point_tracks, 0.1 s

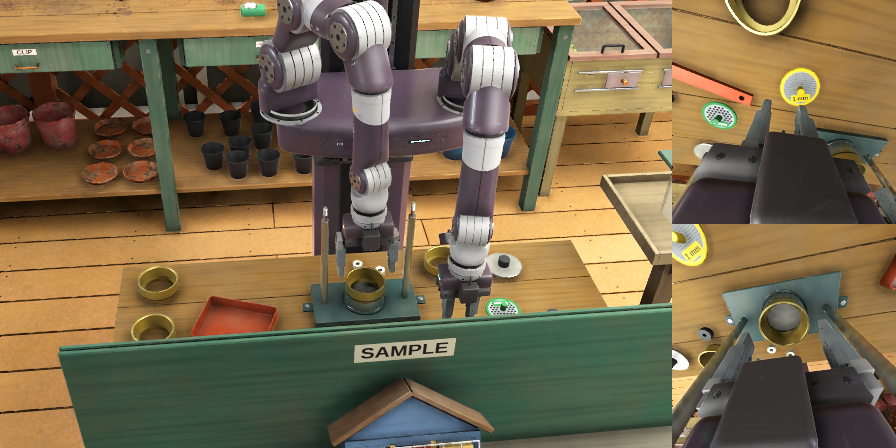R 62 86 1604, -1 79 61, -99 7 -11, 94. L 239 182 1541, -2 79 62, -99 6 -11, 36. Base. Camera 1168, 2 -79 -62
0: (367.4, 218.5, 1.530)
1: (392.6, 262.9, 1.610)
2: (337.6, 267.3, 1.597)
10: (464.4, 269.7, 1.467)
11: (443.2, 316.6, 1.538)
12: (470.8, 314.5, 1.544)
base: (0.000, 0.000, 0.000)

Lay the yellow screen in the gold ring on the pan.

0: (366.2, 210.8, 1.488)
1: (391.7, 255.4, 1.571)
2: (336.0, 262.6, 1.552)
10: (454.3, 278.0, 1.465)
11: (433.5, 324.7, 1.536)
12: (461.2, 322.6, 1.542)
